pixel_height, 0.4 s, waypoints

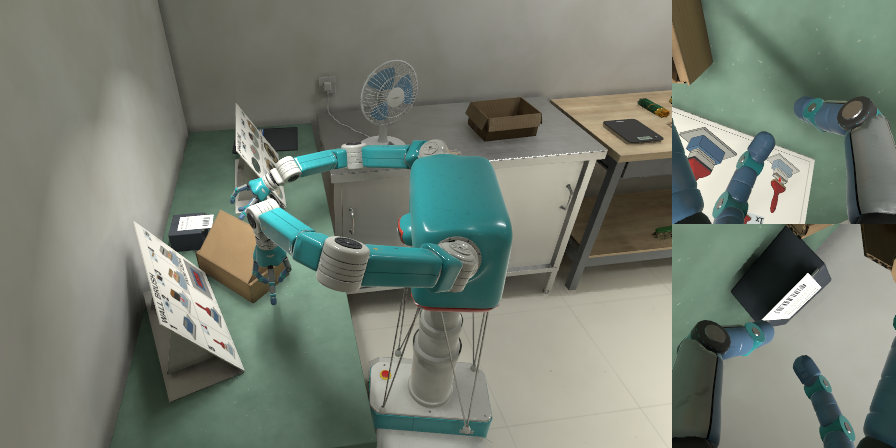R -356 916 1332, -84 51 -19, -51 -86 -5, 24, tips 0 -18 123, 96 0 109, 0 19 123, -96 0 108. L -191 890 937, -1 100 1, 99 1 13, 23, tips 0 18 123, 96 0 109, 0 -18 123, -96 0 109. Base. Camera 1045, -1 60 80, 100 2 0

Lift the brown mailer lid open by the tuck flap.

R246203125500500500499t500500500i502500498m500500499r501500500 L272278155500500500501t500500500i501500499m500500500r499500500 B500500500
